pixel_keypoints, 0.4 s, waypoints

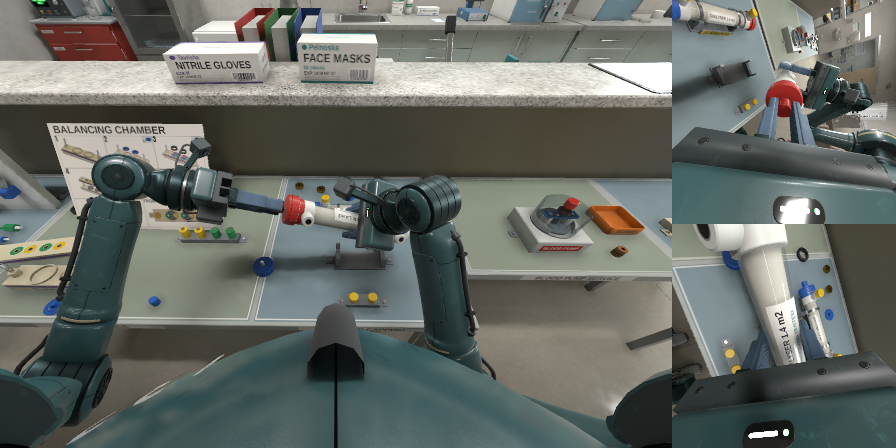R 29 -2 497, -41 11 90, 12 -98 18, 39. L -110 -30 433, 91 17 39, 41 -15 -90, 18. Base. Head 0 48. Camera 573, 0 -67 -74

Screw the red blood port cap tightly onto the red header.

R548483496512514498515479495 L360451500439467491434479507 B500500500 E499500
